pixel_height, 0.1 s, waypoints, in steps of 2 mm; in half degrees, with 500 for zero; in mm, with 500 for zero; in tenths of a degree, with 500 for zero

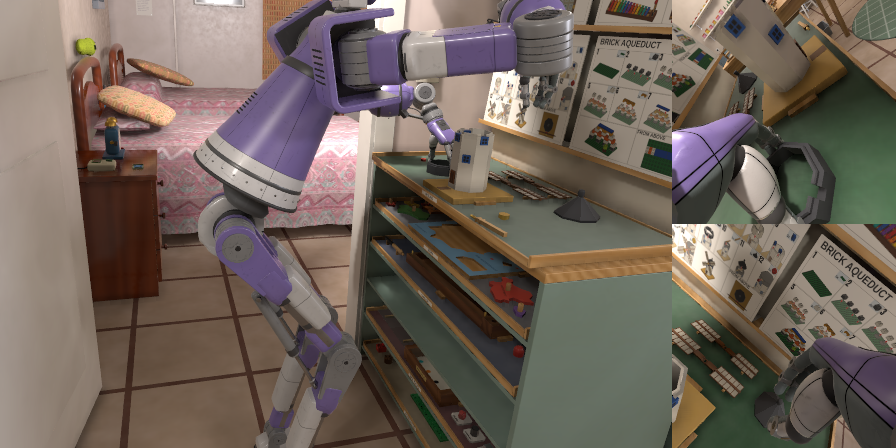R 471 150 1297, 1 100 0, 89 -1 45, 26, tips 15 27 125, 24 67 125, 6 67 125, -10 40 66. L 356 397 1658, 15 98 9, -52 0 86, 96, tips 15 11 123, 24 -104 125, 6 -105 125, -10 -40 66. Base. Camera 1235, 2 35 94, 100 -5 0

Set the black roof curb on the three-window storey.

R532101542500500500499t500500500i500501500m500500500r500500500 L442163419500499500483t500492501i500507501m500506500r500500500 B499500500
